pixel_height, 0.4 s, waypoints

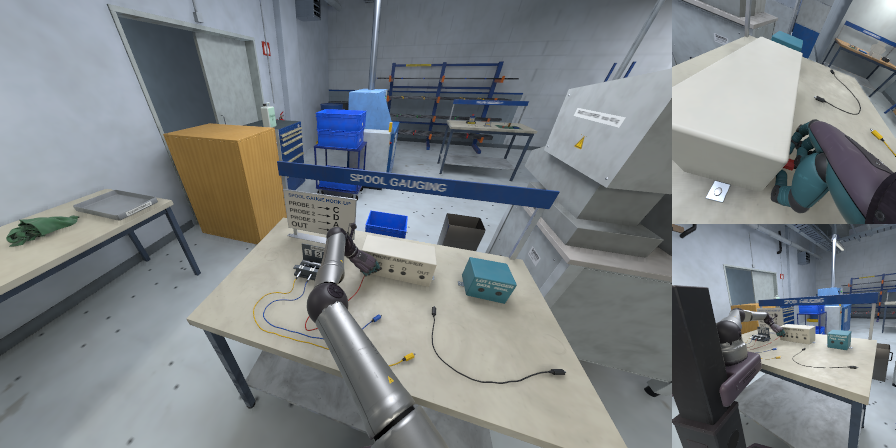R 138 705 703, 13 96 27, 90 0 -43, 14, tips 16 26 107, 17 66 108, 6 44 67, -10 41 58, -22 40 53. Base. Camera 745, 0 55 83, 100 0 0

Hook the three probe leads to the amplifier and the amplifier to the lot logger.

R365269070500501500502t501499499i500502500m500499507r500500508l500501505 B500500500
